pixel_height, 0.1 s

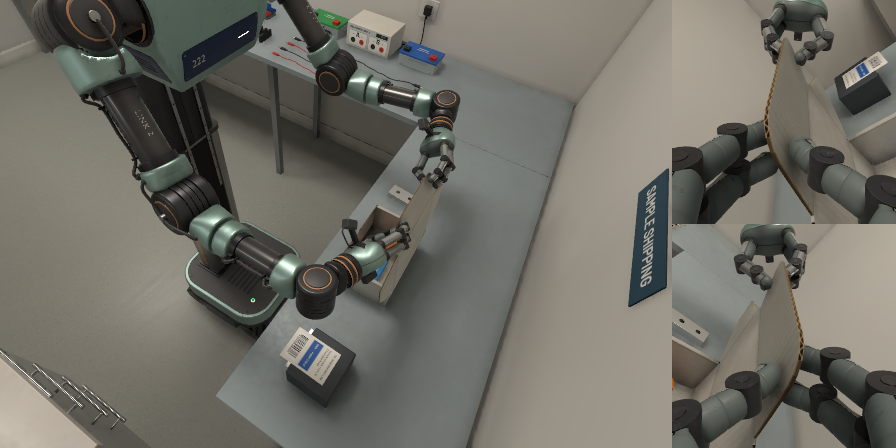R 174 590 416, 71 17 68, 56 -72 -40, 1, tips 0 -10 144, 12 12 146, -12 4 143. L 264 590 566, -27 18 -95, -62 72 31, 7, tips 0 12 146, 12 -13 147, -12 -11 147. Base. Camera 882, 6 81 59, 100 -7 0

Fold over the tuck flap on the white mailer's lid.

R388229282475493475499t500508497i500490496m500499501 L420179283491506466499t500500500i500502499m500500500 B500500500
